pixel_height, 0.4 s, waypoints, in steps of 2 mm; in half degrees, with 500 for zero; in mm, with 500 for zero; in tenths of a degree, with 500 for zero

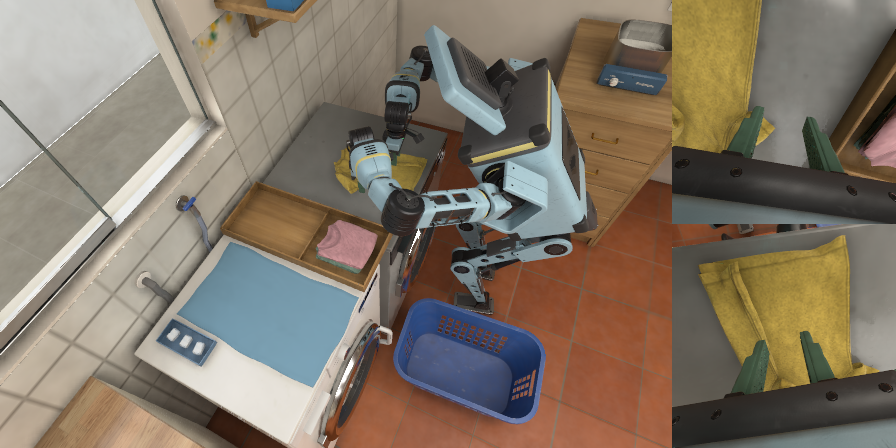R 113 1090 1042, 1 100 1, -34 1 -94, 37. L -4 1086 926, 1 100 0, -35 0 -94, 46. Base. Camera 2023, -8 82 57, 100 10 0

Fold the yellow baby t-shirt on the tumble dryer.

R406178459500500500497 L347178463500500500500 B500500500
